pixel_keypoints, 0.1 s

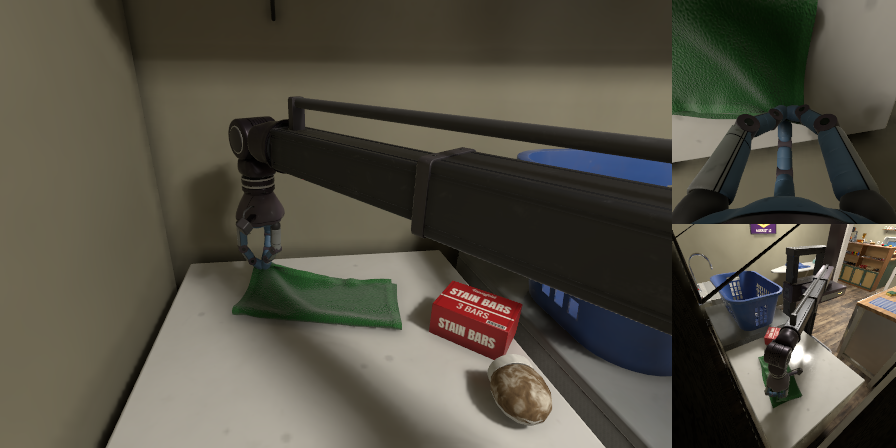R -144 75 743, -1 92 39, -81 -24 54, 1, tips 0 -2 147, 5 7 147, -12 9 142. Camera 1270, 1 -92 -39

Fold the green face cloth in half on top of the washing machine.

R424475503434560499423554506t500519488i479483483m509493494
